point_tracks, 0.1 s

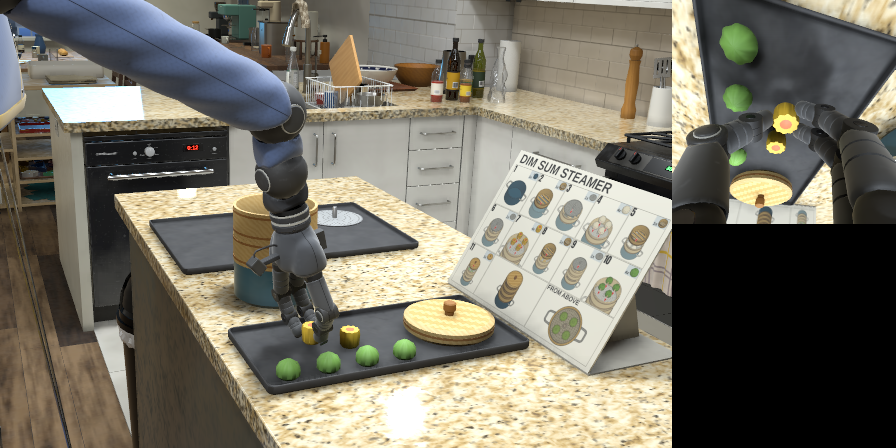R -38 162 1290, 16 90 40, -55 -26 79, 24, tips 0 -24 177, 15 22 178, -15 22 178. Base. Camera 583, 3 -96 -29
0: (297.7, 258.2, 1.242)
1: (318.3, 329.9, 1.273)
2: (303.7, 320.1, 1.307)
3: (0.000, -0.024, 0.177)
4: (0.015, 0.022, 0.178)
5: (-0.015, 0.022, 0.178)
base: (0.000, 0.000, 0.000)

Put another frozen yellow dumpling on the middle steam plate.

0: (297.2, 229.3, 1.233)
1: (315.6, 299.7, 1.273)
2: (304.7, 293.9, 1.294)
3: (0.000, -0.021, 0.176)
4: (0.015, 0.019, 0.177)
5: (-0.015, 0.020, 0.177)
